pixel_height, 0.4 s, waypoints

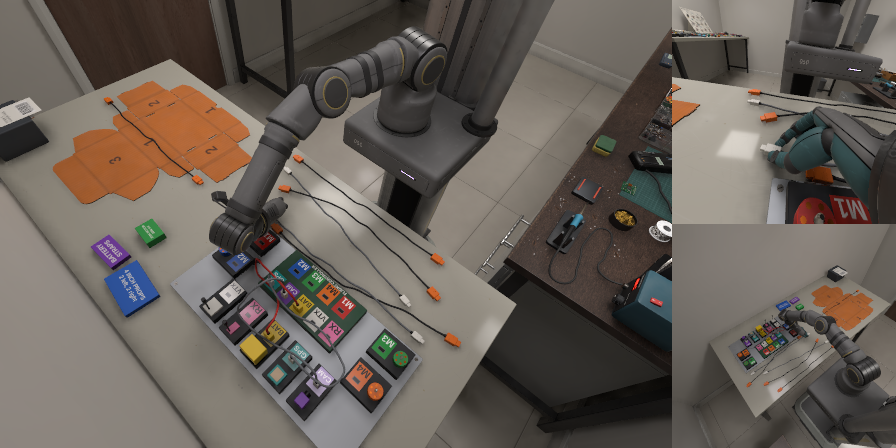R -128 682 518, -28 80 54, 86 -4 51, 1, tips 15 29 104, 15 49 105, 5 37 55. Base. Camera 696, 4 82 58, 100 -5 0

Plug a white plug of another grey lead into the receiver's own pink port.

R262192100477516528499t500506498i499494498m500501498
